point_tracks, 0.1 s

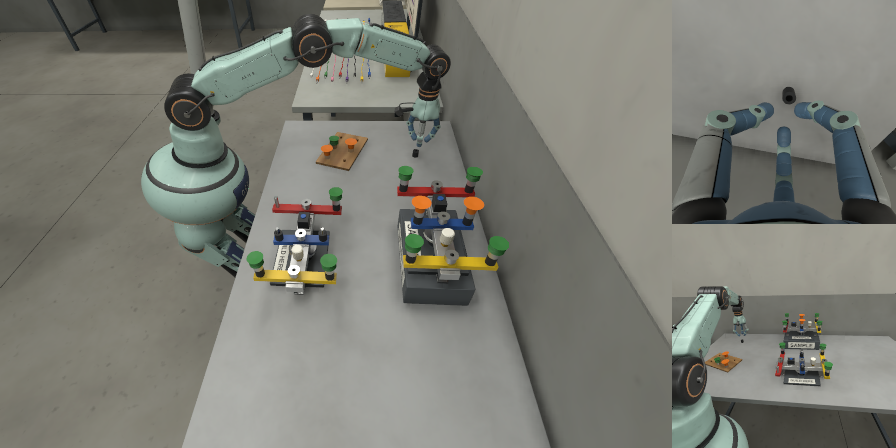R 282 -283 1149, 3 68 73, 30 -70 64, 28, tips 0 -22 147, 19 11 147, -19 11 147. Base. Camera 723, -3 -69 -73
0: (425.4, 104.6, 1.061)
1: (418.5, 142.1, 1.133)
2: (420.5, 134.2, 1.164)
3: (0.000, -0.022, 0.147)
4: (0.019, 0.011, 0.147)
5: (-0.019, 0.011, 0.147)
base: (0.000, 0.000, 0.000)

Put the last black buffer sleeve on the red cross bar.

0: (426.4, 105.7, 1.068)
1: (419.7, 142.9, 1.141)
2: (421.7, 135.0, 1.172)
4: (0.020, 0.012, 0.147)
